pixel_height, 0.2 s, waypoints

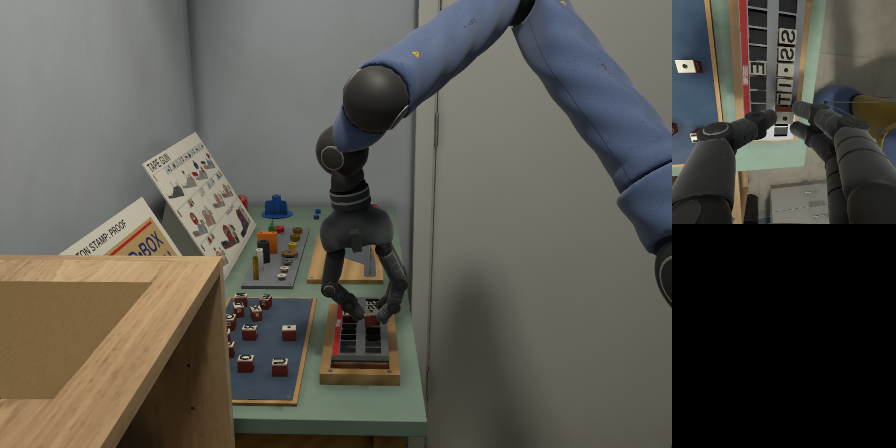R 49 428 940, 16 98 9, 99 -15 -5, 17, tips 0 -20 176, 15 20 178, -15 19 178. Base. Camera 523, 0 29 96, 100 1 0

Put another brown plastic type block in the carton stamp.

R369308094500500500486t500506498i500494498m500494498 B500500500
